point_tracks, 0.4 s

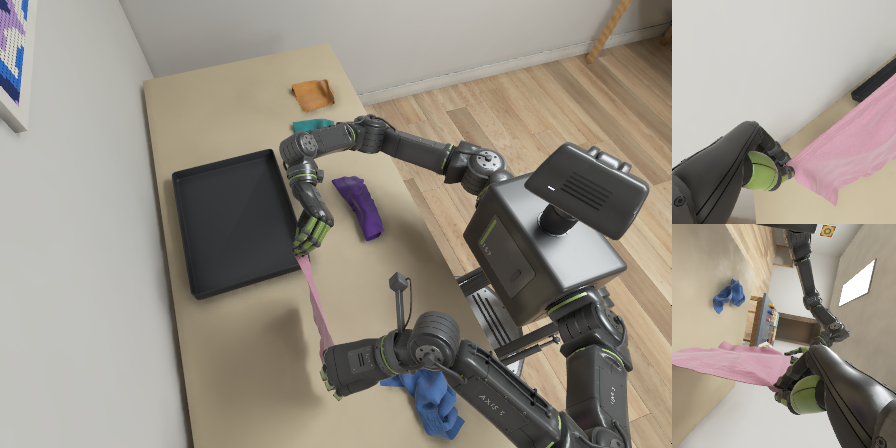R -73 56 859, -42 91 -1, 83 38 -40, 0, tips 13 40 125, 22 48 125, 4 47 126, -13 47 122, -27 49 110. L 4 255 729, -17 48 86, 97 -9 24, 0, tips 15 -39 125, 20 -50 125, 3 -47 125, -13 -47 122, -28 -49 109. Base. Camera 1835, 0 -52 -85
0: (324.7, 197.9, 0.860)
1: (296.9, 247.4, 0.863)
2: (304.5, 251.3, 0.855)
3: (0.013, 0.040, 0.125)
4: (0.022, 0.048, 0.125)
5: (0.004, 0.047, 0.126)
6: (-0.013, 0.047, 0.122)
7: (-0.027, 0.049, 0.110)
10: (350.4, 351.5, 0.626)
11: (342.4, 364.4, 0.732)
12: (331.6, 366.3, 0.727)
13: (0.015, -0.039, 0.125)
14: (0.020, -0.050, 0.125)
15: (0.003, -0.047, 0.125)
16: (-0.013, -0.047, 0.122)
17: (-0.028, -0.049, 0.109)
base: (0.000, 0.000, 0.000)

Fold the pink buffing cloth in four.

0: (324.6, 197.1, 0.861)
1: (296.7, 246.5, 0.864)
2: (304.3, 250.4, 0.856)
3: (0.017, 0.060, 0.117)
4: (0.020, 0.037, 0.121)
5: (0.005, 0.041, 0.123)
6: (-0.013, 0.048, 0.122)
10: (350.8, 352.5, 0.625)
11: (342.9, 365.1, 0.731)
12: (332.1, 367.0, 0.727)
13: (0.017, -0.059, 0.117)
14: (0.019, -0.039, 0.122)
15: (0.004, -0.042, 0.123)
